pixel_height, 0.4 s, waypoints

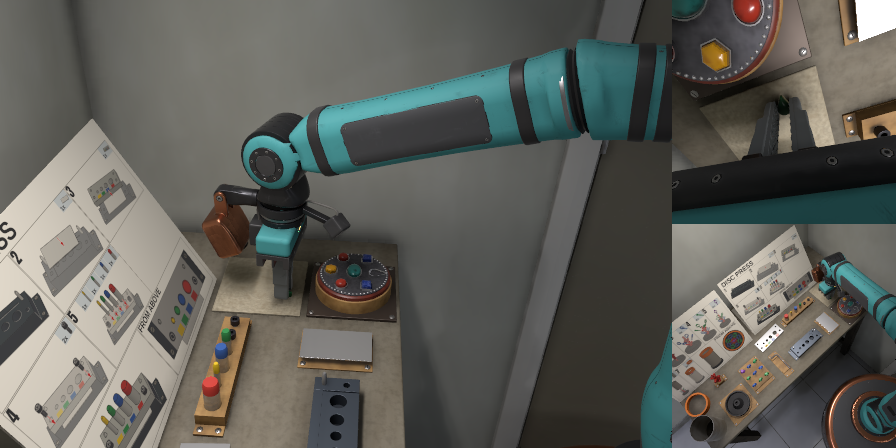R -61 597 754, 0 100 0, -18 0 -98, 13. Camera 619, 2 54 84, 100 -3 0

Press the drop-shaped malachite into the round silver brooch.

R302263062500497500487
